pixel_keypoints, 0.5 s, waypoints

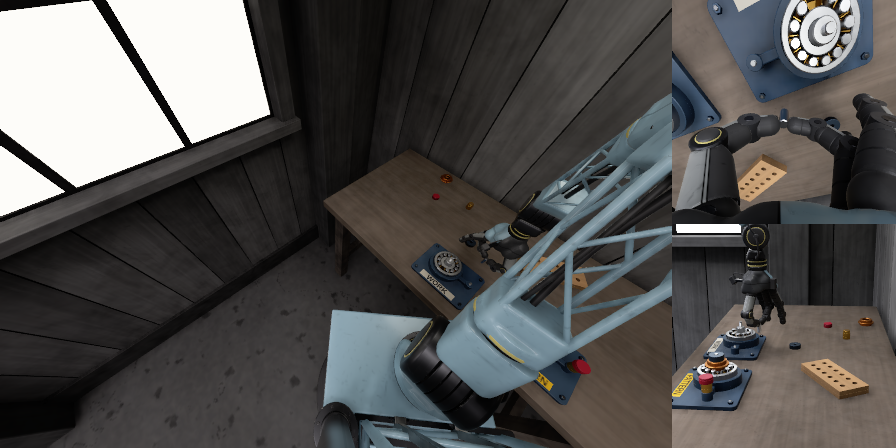R 539 127 804, 1 58 81, -26 -78 57, 7, tips 0 -17 157, 30 98 175, 0 14 159, -30 94 176. Base. Camera 1689, 0 -58 -81

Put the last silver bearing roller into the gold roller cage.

R633527491619555495616549488t500506497i500497501m500490495r500501499 B500500500
